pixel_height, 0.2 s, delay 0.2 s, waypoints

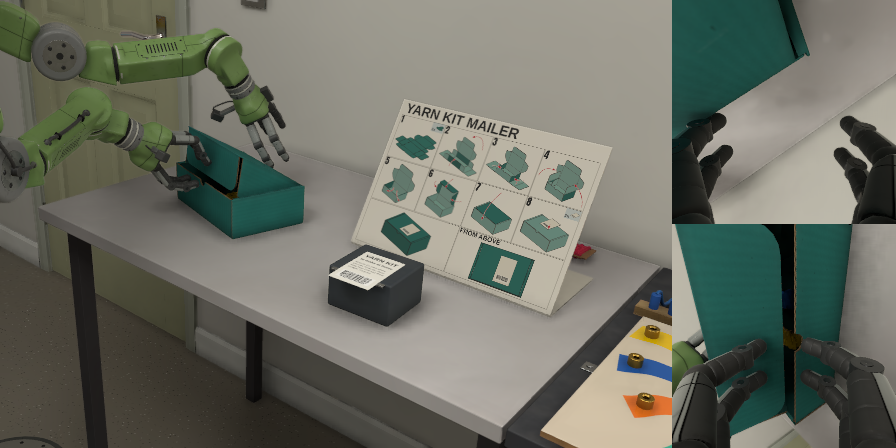R -260 538 1493, 67 56 48, -46 83 -32, 33, tips 19 -24 146, 18 25 146, -18 25 147, -18 -26 147. L -109 527 1663, 45 84 32, -12 -29 95, 112, tips 18 63 147, 18 -65 146, -18 -62 147, -18 63 147. Base. Camera 642, 2 40 92, 100 -5 0

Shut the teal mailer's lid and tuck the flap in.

R198172096500502500502t500499501i500500500m500500500r500498501 L273145108501501502513i500486495m500500500r500500500 B500500500
